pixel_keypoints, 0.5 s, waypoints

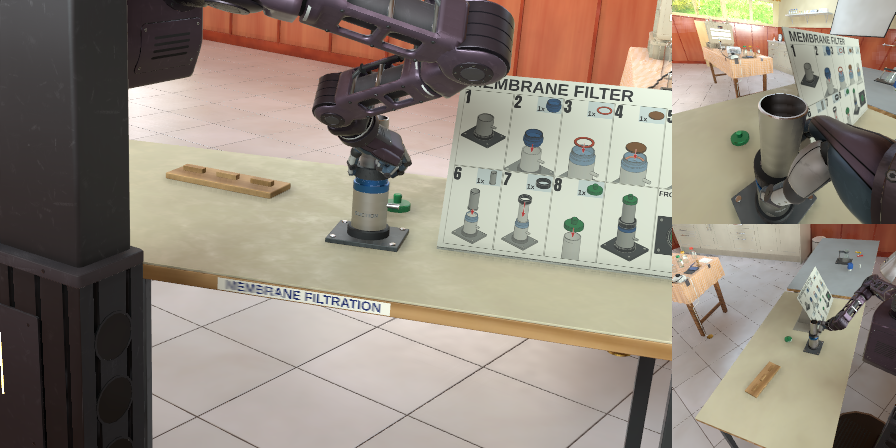R 60 -88 1590, -19 59 79, 97 -3 25, 54, tips 12 5 104, 20 71 105, 5 72 105, -8 36 48, -18 35 43. Base. Camera 1342, 5 -95 -32

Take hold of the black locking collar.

R560342503512419495559413505t500494500i500506500m500506500r500499501l500499501 B500500500
